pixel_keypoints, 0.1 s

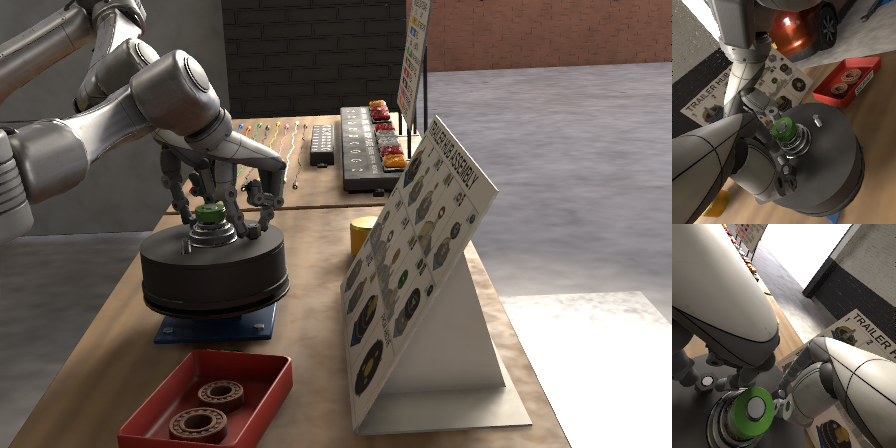R -116 0 1165, 4 95 31, 79 -22 57, 7, tips 16 33 134, 17 67 135, 7 47 73, -11 44 64. L -203 -11 1213, 4 95 30, -86 -12 49, 8, tips 16 -33 134, 17 -67 135, 7 -48 73, -11 -43 65. Base. Camera 487, -4 -95 -30

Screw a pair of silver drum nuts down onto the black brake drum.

R410373500407502499426494501t500499499i500502500m500500500r500500500 L352366501352484501369488500t499502500i500498500m500500500r500500500 B500500500
